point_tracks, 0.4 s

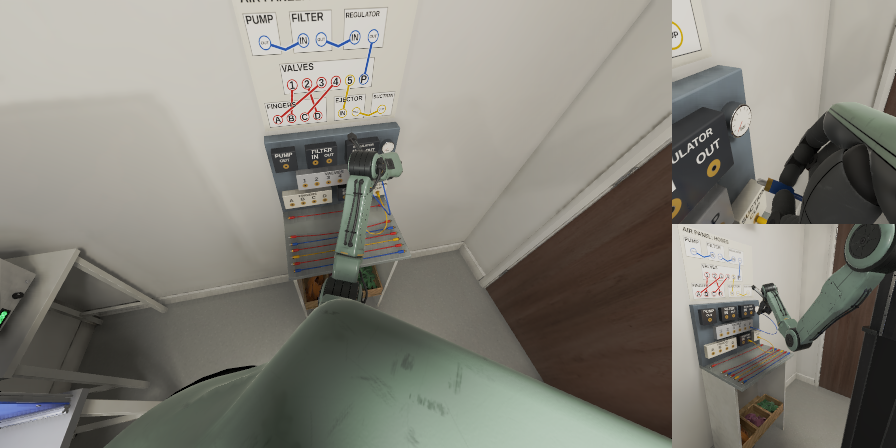R 149 -193 838, -15 5 99, 94 -30 15, 0, tips 23 43 128, 25 67 131, 8 54 76, -14 51 67. Base. Head -65 52. Camera 1625, 0 -62 -79
0: (388.6, 158.6, 0.720)
1: (373.6, 170.1, 0.837)
2: (378.7, 168.7, 0.840)
3: (0.023, 0.043, 0.128)
4: (0.025, 0.067, 0.131)
5: (0.008, 0.054, 0.076)
6: (-0.014, 0.051, 0.067)
base: (0.000, 0.000, 0.000)
head: (-1.142, 0.907)

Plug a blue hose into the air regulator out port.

0: (381.2, 151.9, 0.757)
1: (369.9, 165.9, 0.875)
2: (375.1, 165.3, 0.877)
3: (0.026, 0.058, 0.120)
4: (0.028, 0.053, 0.123)
5: (0.008, 0.053, 0.076)
head: (-1.141, 0.907)
